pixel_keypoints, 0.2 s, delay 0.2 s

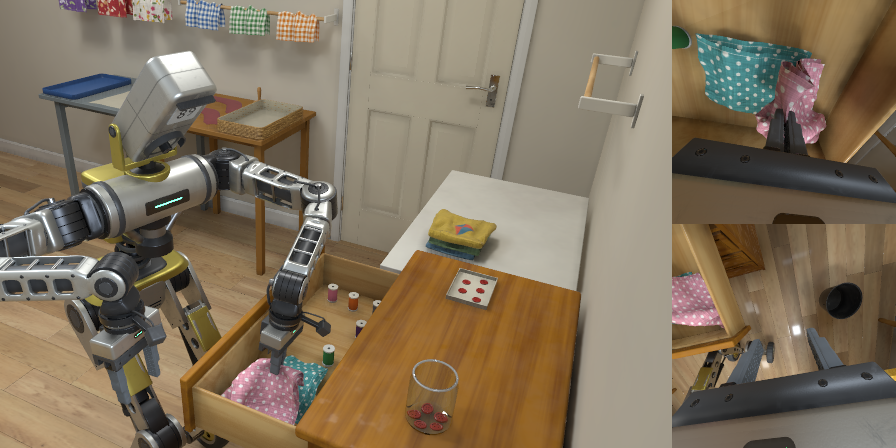R -335 270 964, 4 90 43, -41 40 -82, 62. L -129 311 1233, -18 88 44, -40 34 -85, 4. Base. Camera 1644, 5 -88 -46

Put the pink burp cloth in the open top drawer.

R290648501320713501286759501 L454646526444713529448707524 B500500500
